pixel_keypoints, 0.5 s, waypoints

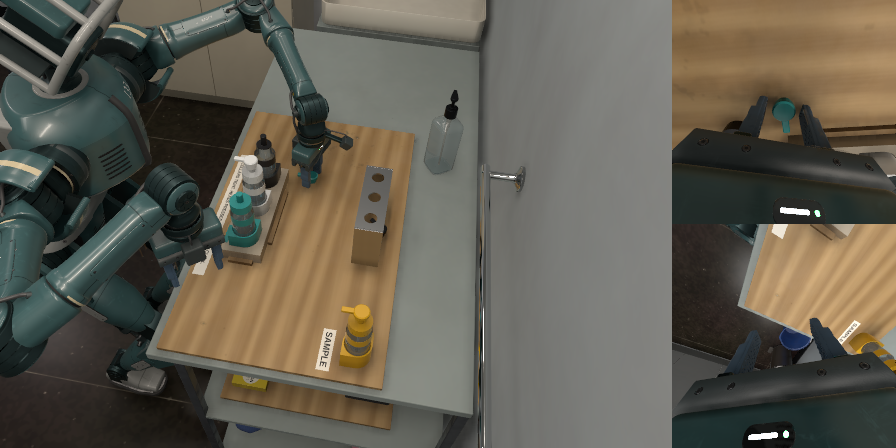R -245 81 954, -3 63 77, 87 -36 33, 69. L -60 -120 1355, -3 63 78, -47 68 -57, 46. Base. Camera 1004, 3 -63 -78

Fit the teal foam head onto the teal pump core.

R348502500 L475375502473433511477424494 B500500500
